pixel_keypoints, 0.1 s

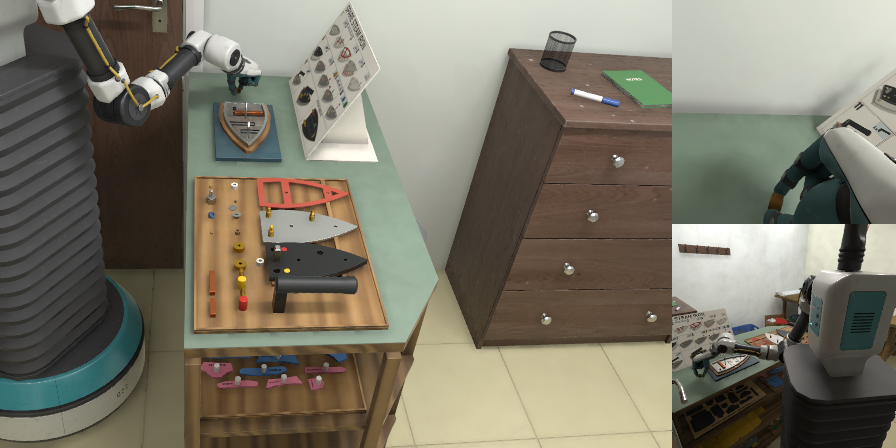R -275 -382 1970, -21 59 78, 57 -58 59, 5, tips 15 31 125, 16 59 126, 7 44 68, -10 41 60, -21 40 54. Base. Camera 979, 13 -78 -61

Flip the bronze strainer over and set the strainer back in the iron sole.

R401244501400299501403294498t502506498i501495499m500500500r500501499l500500500 B500500500
